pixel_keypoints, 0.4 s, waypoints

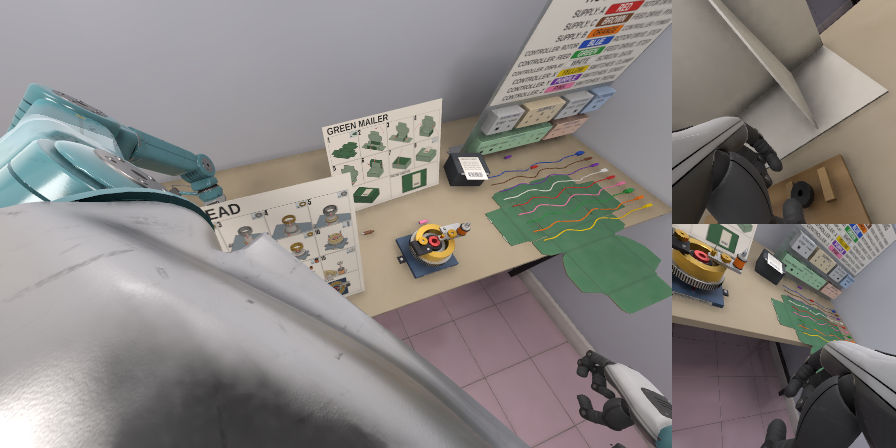R 449 301 415, 0 53 85, 46 -75 47, 16, tips 16 25 107, 17 69 107, 6 43 74. L -340 35 725, 0 53 85, -50 -73 45, 21, tips 17 -22 106, 17 -72 107, 6 -43 74. Base. Head 39 58. Camera 674, 0 -53 -85

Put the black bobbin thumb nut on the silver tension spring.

R817751500740754503739726497i501499500m500500500 L382491531396515524399525531t500499500i500501500m500500500 B500500500
